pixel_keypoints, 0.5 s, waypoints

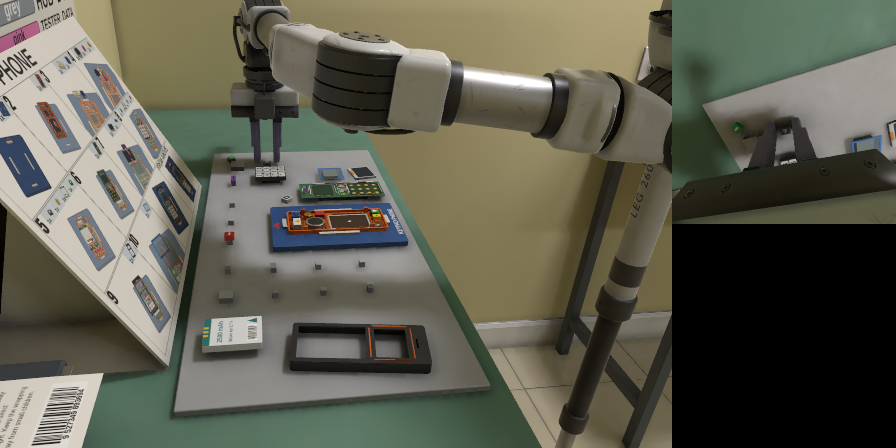R -121 -123 970, -3 88 48, 100 -1 8, 22. Camera 381, 3 -88 -47

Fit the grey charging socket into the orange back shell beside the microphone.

R426278483420378498441383482
